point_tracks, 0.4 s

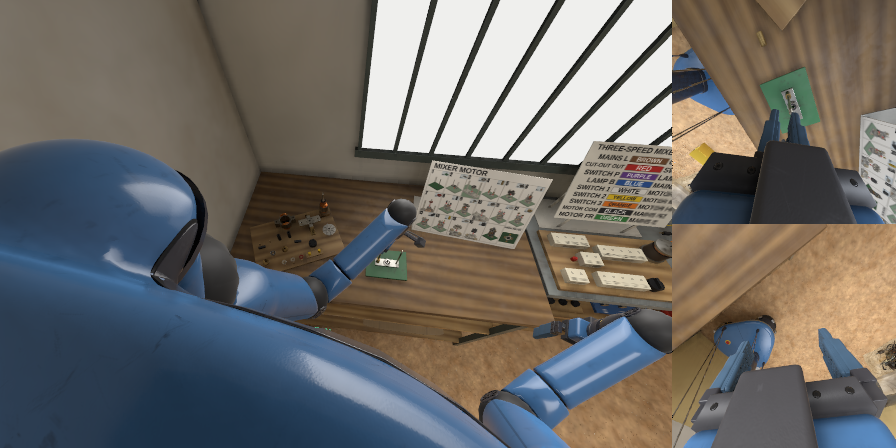R 592 318 650, 0 53 85, 87 42 -26, 94. L 159 79 839, -6 48 87, 62 -67 41, 15. Base. Head 30 58. Camera 921, 0 -53 -85
0: (599.9, 336.6, 0.549)
1: (535.2, 331.2, 0.665)
2: (582.8, 355.0, 0.635)
10: (390.5, 230.2, 0.734)
11: (384.2, 242.6, 0.846)
12: (378.6, 249.9, 0.831)
base: (0.000, 0.000, 0.000)
head: (0.523, 1.012)

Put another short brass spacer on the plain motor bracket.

0: (599.8, 336.5, 0.549)
1: (535.1, 331.2, 0.665)
2: (582.8, 355.0, 0.635)
10: (366.8, 228.4, 0.762)
11: (371.2, 243.5, 0.866)
12: (366.1, 253.1, 0.846)
